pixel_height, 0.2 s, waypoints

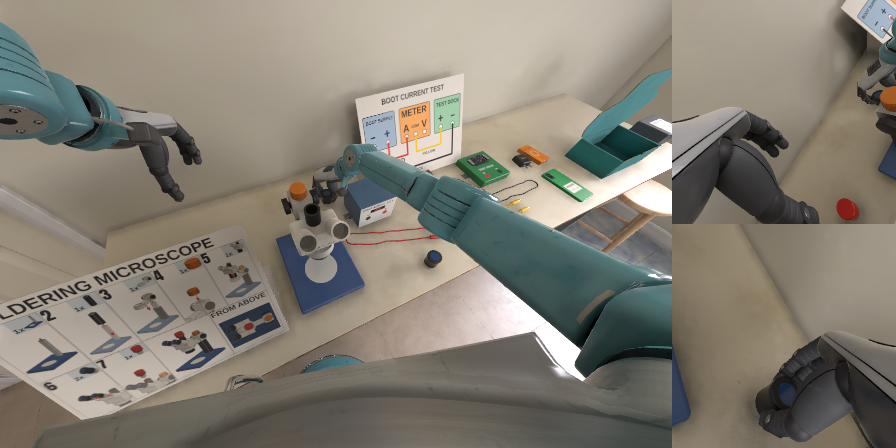R -32 566 509, 0 100 0, -82 0 57, 30, tips 15 23 124, 22 68 125, 3 68 125. L -261 274 296, 0 100 0, 8 0 -100, 74, tips 15 -3 125, 21 -91 126, 4 -91 126. Base. Camera 609, 0 82 57, 100 0 0

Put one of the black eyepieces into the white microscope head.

R325188078500489497486t502520495i499486496m500492498 L185174334500499500499t500500500i500500500m500499500 B500500500
